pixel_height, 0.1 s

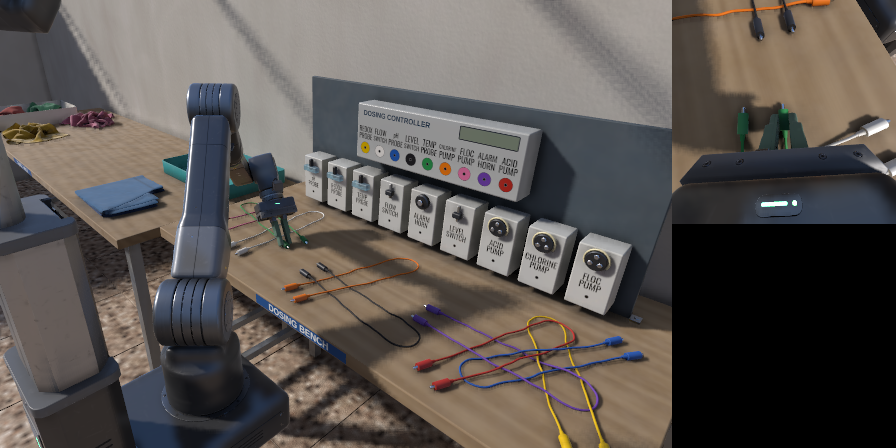R -139 599 1148, 29 82 -50, -86 0 -50, 13. Base. Camera 615, 1 43 90, 100 -1 0

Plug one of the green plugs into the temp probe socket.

R284238023500499500487 B500500500
